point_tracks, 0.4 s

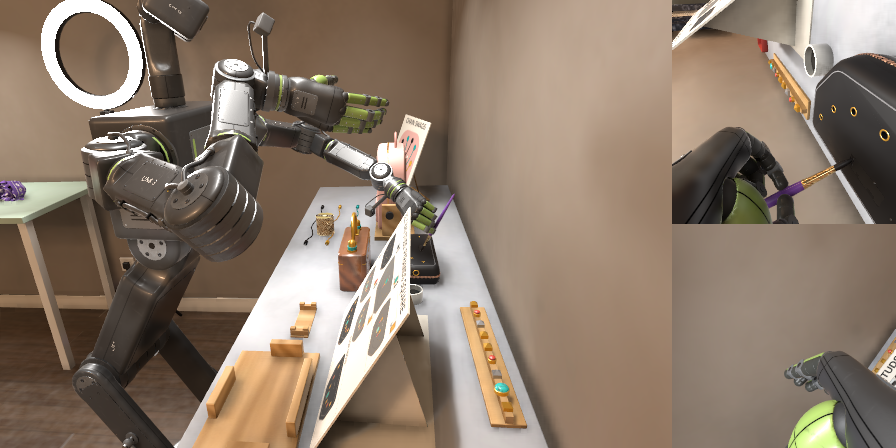R 37 -237 824, 63 -29 72, 73 53 -43, 96, tips 15 -12 123, 21 106 124, 4 106 125, -13 107 122, -28 104 102. L 271 17 1223, 84 55 6, 15 -33 93, 0, tips 17 -35 106, 19 -54 108, 7 -45 63, -10 -43 56, -22 -42 51. Base. Camera 577, -5 -94 -35
0: (311.3, 97.5, 0.737)
1: (332.2, 79.0, 0.849)
2: (380.6, 105.0, 0.799)
3: (0.015, -0.012, 0.123)
4: (0.021, 0.106, 0.124)
5: (0.004, 0.106, 0.125)
6: (-0.013, 0.107, 0.122)
7: (-0.028, 0.104, 0.102)
10: (399.0, 204.8, 1.216)
11: (435.8, 228.1, 1.233)
12: (436.2, 230.6, 1.214)
13: (0.017, -0.035, 0.106)
14: (0.019, -0.054, 0.108)
15: (0.007, -0.045, 0.063)
16: (-0.010, -0.043, 0.056)
17: (-0.022, -0.042, 0.051)
base: (0.000, 0.000, 0.000)

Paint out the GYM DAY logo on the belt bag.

0: (311.2, 97.5, 0.738)
1: (332.1, 78.9, 0.849)
2: (380.4, 104.8, 0.799)
10: (398.8, 204.3, 1.223)
11: (435.4, 227.6, 1.239)
12: (435.8, 230.1, 1.220)
13: (0.018, -0.040, 0.104)
14: (0.020, -0.047, 0.103)
16: (-0.011, -0.042, 0.057)
